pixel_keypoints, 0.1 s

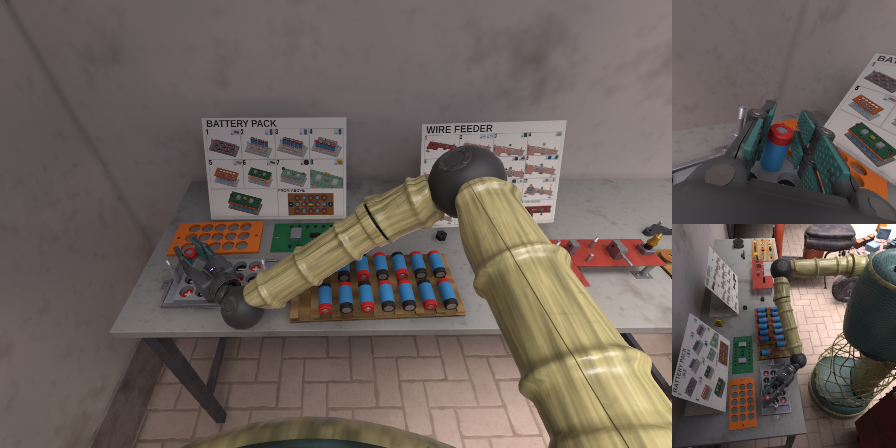R -354 70 769, -72 -44 54, 70 -49 53, 31. Base. Camera 667, 0 -73 -68

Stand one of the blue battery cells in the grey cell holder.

R380580501343551497366532504 B500500500
